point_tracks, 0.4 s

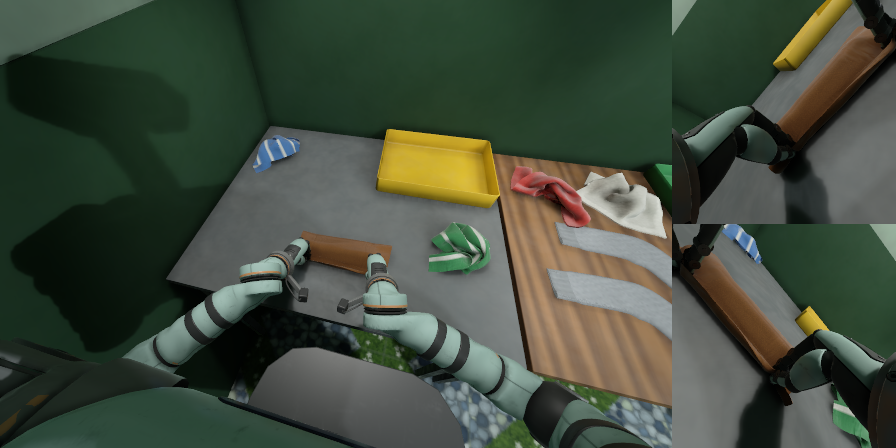R 92 123 630, 5 35 93, 10 -93 35, 0, tips 14 32 105, 18 42 105, 4 36 104. L -81 90 660, 12 37 92, -31 90 -32, 0, tips 11 -36 104, 18 -41 105, 3 -42 106. Base. Head 14 49. Camera 1381, -3 -58 -81
0: (375.7, 260.9, 0.518)
1: (370.6, 274.6, 0.626)
2: (371.0, 266.8, 0.633)
3: (0.014, 0.032, 0.105)
4: (0.018, 0.042, 0.105)
5: (0.004, 0.036, 0.104)
10: (292.7, 243.4, 0.549)
11: (303.7, 259.8, 0.656)
12: (306.3, 252.9, 0.663)
13: (0.011, -0.036, 0.104)
14: (0.018, -0.041, 0.105)
15: (0.003, -0.042, 0.106)
base: (0.000, 0.000, 0.000)
head: (0.250, 0.848)

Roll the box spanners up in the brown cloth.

0: (376.6, 257.3, 0.524)
1: (371.5, 271.5, 0.632)
2: (371.9, 263.8, 0.639)
3: (0.017, 0.066, 0.085)
4: (0.015, 0.018, 0.092)
5: (0.005, 0.027, 0.098)
10: (293.6, 239.9, 0.555)
11: (304.2, 256.7, 0.663)
12: (306.8, 249.9, 0.669)
13: (0.017, -0.069, 0.085)
14: (0.014, -0.017, 0.091)
15: (0.004, -0.029, 0.098)
head: (0.248, 0.848)
